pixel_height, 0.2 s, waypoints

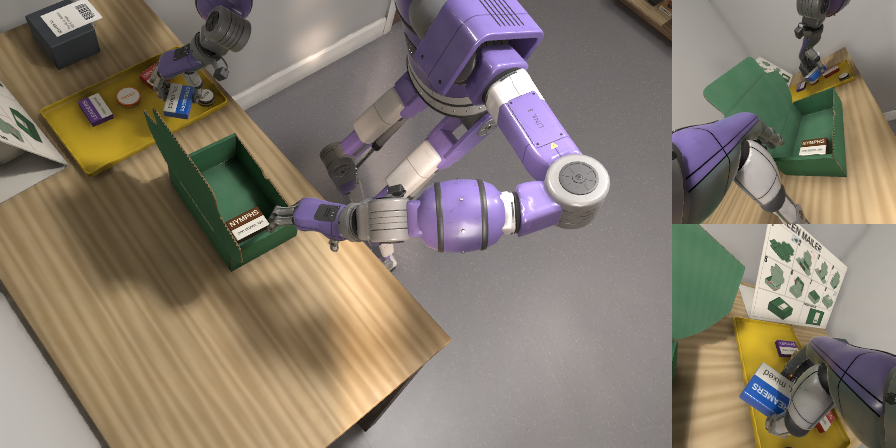R -198 1097 910, 0 100 0, -100 0 5, 47, tips 16 15 124, 21 77 125, 4 77 125, -13 76 121. L 78 1048 571, -16 99 6, 91 17 -37, 96, tips 15 13 123, 21 -102 125, 4 -107 125, -13 -107 122. Base. Camera 1201, 11 87 49, 99 -13 0

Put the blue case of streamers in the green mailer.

R200123122500475500486t499518497i500489499m500495499r500498500 L305231153501501500500t500500500i500496499m500501500r500500500 B500500500
